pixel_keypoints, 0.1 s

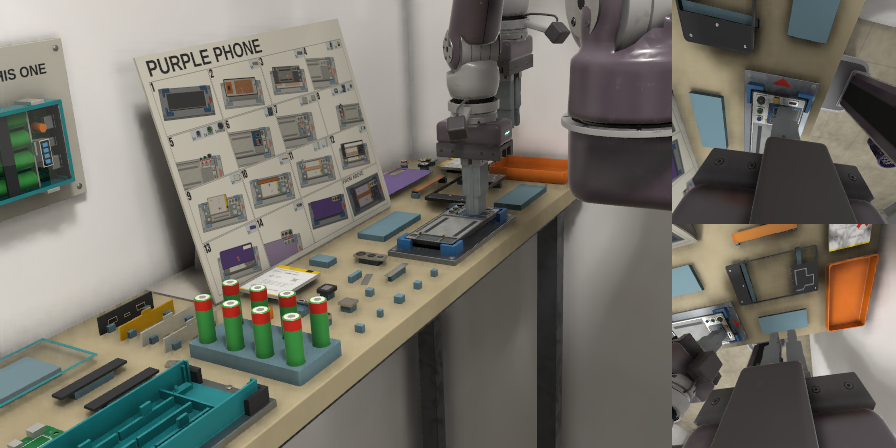R 265 -163 1302, 8 95 30, 56 -29 78, 12. L 200 -27 1203, 8 95 32, 83 11 -54, 0. Base. Camera 394, -7 -95 -31

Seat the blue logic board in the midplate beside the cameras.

R668225500665345500673339500 L636349500 B500500500
